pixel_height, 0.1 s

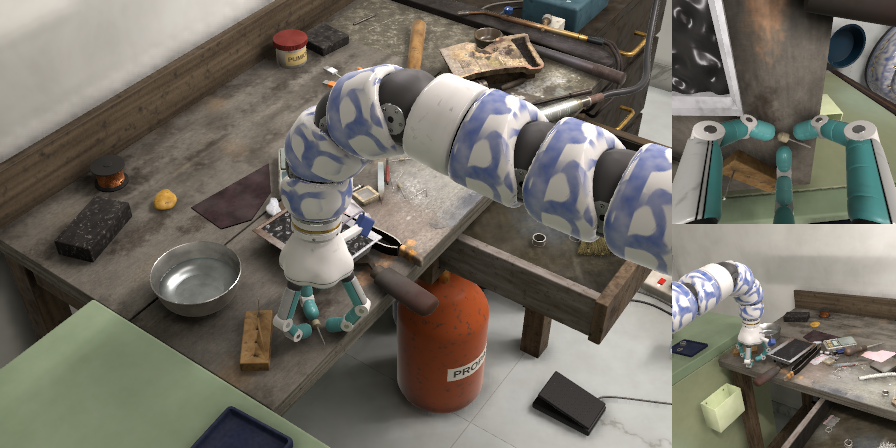R -64 836 779, -6 99 -14, 32 -12 -94, 24, tips 0 -20 132, 17 10 132, -18 10 132. Camera 837, -3 65 76, 100 5 0

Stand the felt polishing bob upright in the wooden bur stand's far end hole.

R316329000500500500476t500512493i483490488m517490488
